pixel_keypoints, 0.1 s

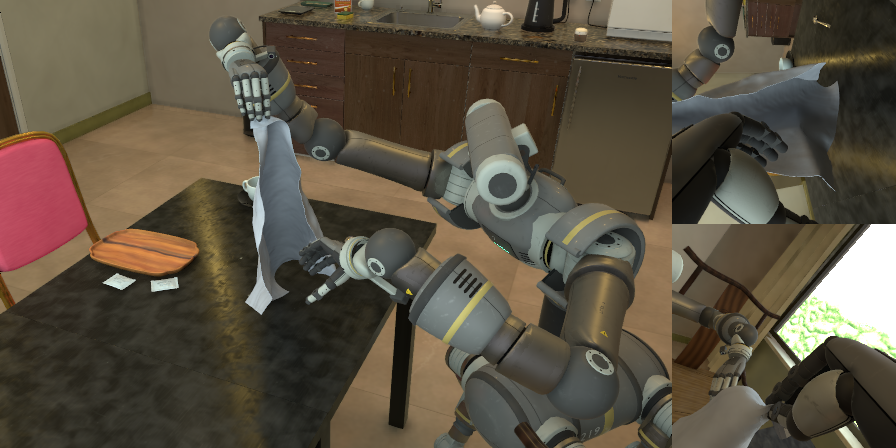R -132 -202 1154, 21 98 5, 32 -2 -95, 0, tips 12 34 103, 18 40 105, 2 38 106, -11 38 102, -23 40 92. L -40 99 1060, -72 59 38, 1 55 -83, 65, tips 12 0 104, 18 -78 105, 3 -78 105, -10 -79 102, -23 -80 90. Camera 865, 1 -88 -48

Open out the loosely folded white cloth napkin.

R414238500t505525486i498483491m502491494r500501499l500501500 L527525500475613498476562502t500500500m500500500r500500500l500500500
